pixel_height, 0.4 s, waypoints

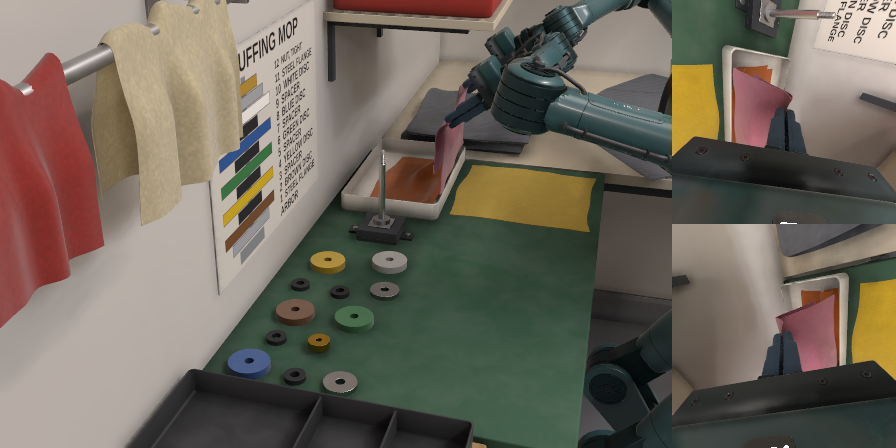R 261 516 1653, -76 61 24, 58 79 -18, 2. L 205 521 1468, -75 62 24, -59 -79 19, 2. Base. Camera 700, -1 44 90, 100 1 0

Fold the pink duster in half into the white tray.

R447083183502500508498 L428117177502500507498 B500500500
